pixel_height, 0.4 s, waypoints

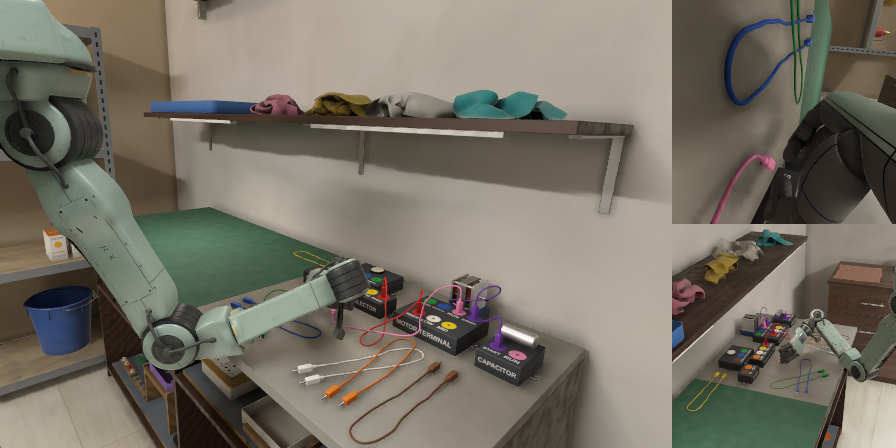R 15 442 940, 41 57 71, -87 1 50, 10, tips 22 36 129, 24 77 131, 7 53 90, -13 48 80. Base. Camera 468, 1 25 97, 100 -3 0

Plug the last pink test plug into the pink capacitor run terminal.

R335310004501501500493t500505500i500495500m500500500r500500500 B500500500
